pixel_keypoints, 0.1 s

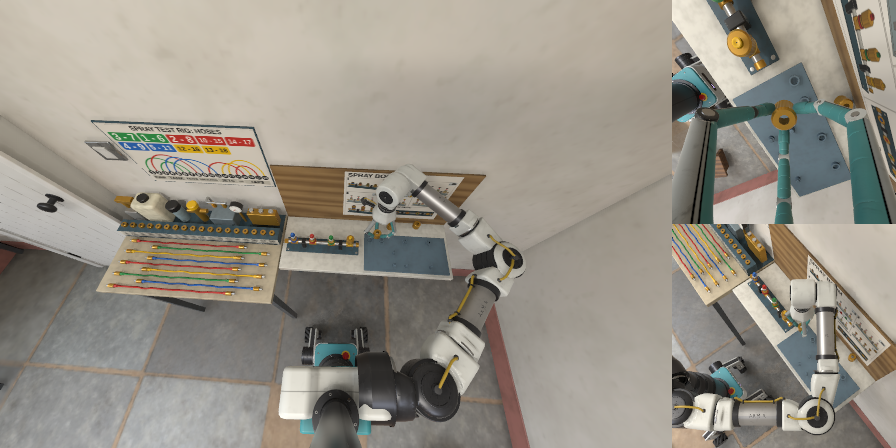R 167 38 940, 0 47 88, 88 -42 23, 27, tips 0 -19 199, 17 10 199, -17 10 199. Base. Camera 980, 0 -47 -88

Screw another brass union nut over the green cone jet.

R526489490520514490526507491t500510497i486492495m514491495 B500500500
